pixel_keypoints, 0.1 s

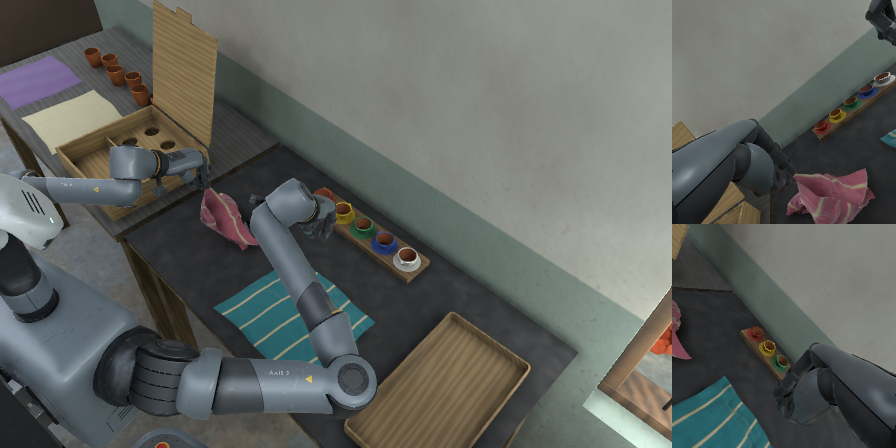R -52 18 1260, -2 69 73, 47 -64 61, 0, tips 15 41 121, 24 51 125, 6 50 124, -13 51 121. L -326 -101 1375, 21 50 84, -68 69 -24, 0, tips 14 -40 124, 23 -47 124, 6 -48 125, -13 -47 121. Base. Camera 1945, 0 -68 -73

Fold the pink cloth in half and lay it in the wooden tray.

R475453500t500502499i500503500m500500499r500500500 L347390500t506476490i499511495m500507496r500500500
